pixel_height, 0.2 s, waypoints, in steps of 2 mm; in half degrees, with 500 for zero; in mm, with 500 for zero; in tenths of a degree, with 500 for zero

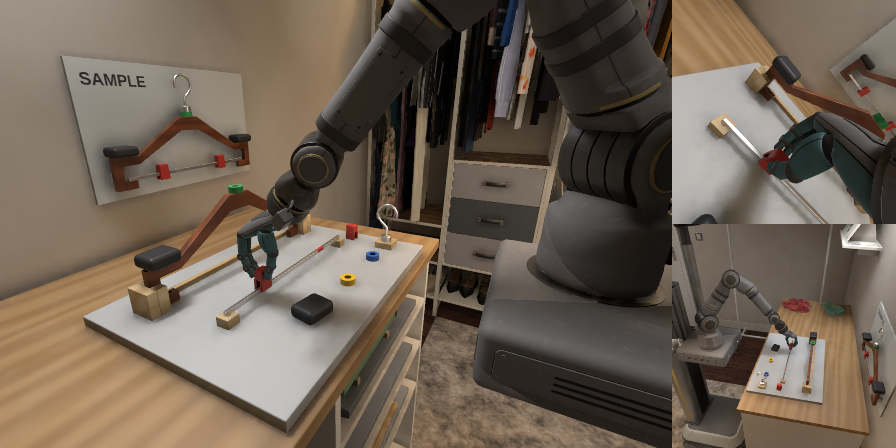R -125 257 499, 0 100 1, -89 0 45, 14, tips 12 25 105, 18 51 105, 4 51 106. Base. Camera 1166, 0 33 94, 100 0 0

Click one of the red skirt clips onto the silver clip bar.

R259272453500500500487t501511497i499494498m500496498 B500500500
